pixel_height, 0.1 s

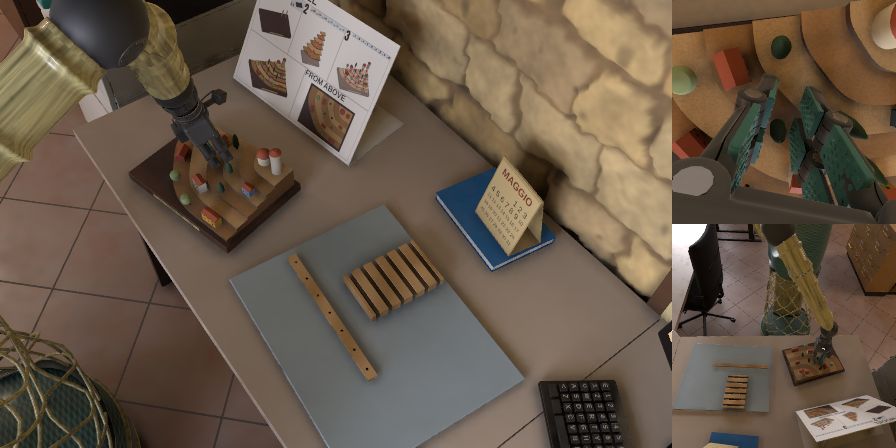R -266 1134 1019, 24 96 11, 44 0 -90, 22. Base. Camera 1217, 0 81 59, 100 0 0

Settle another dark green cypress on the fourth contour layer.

R216151088 B500500500
